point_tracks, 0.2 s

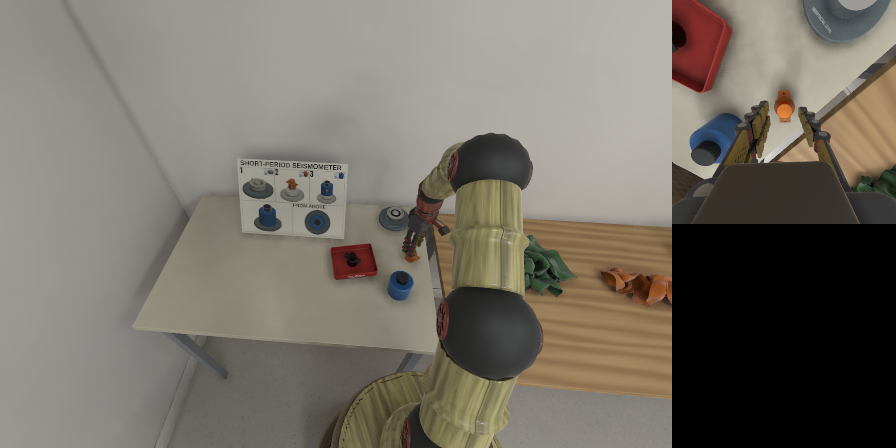R 284 81 1062, 0 65 76, 75 -50 43, 48. Base. Camera 943, 0 -65 -76
0: (420.2, 223.9, 0.971)
1: (406.9, 250.2, 1.047)
2: (418.7, 240.3, 1.076)
base: (0.000, 0.000, 0.000)

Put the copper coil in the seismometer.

0: (419.3, 227.3, 0.982)
1: (408.4, 251.0, 1.065)
2: (415.6, 244.9, 1.083)
